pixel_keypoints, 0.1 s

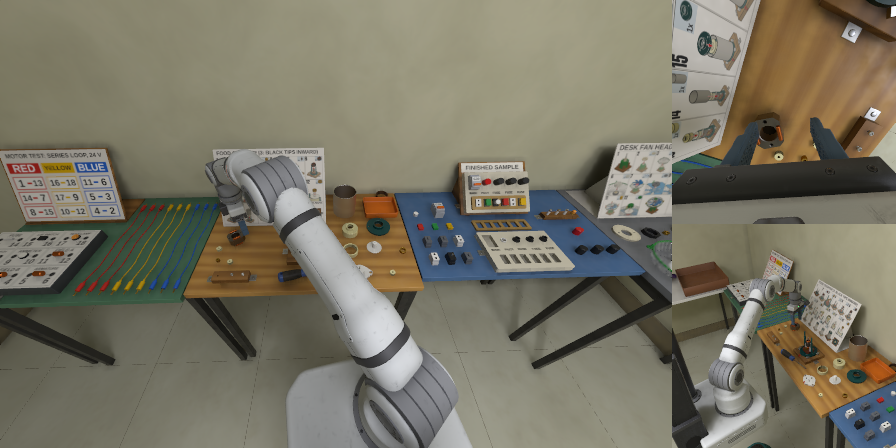R -334 5 864, 1 71 71, 49 61 -62, 63. Base. Camera 710, 0 -71 -71

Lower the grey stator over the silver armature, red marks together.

R388467523396494519402515523 B500500500
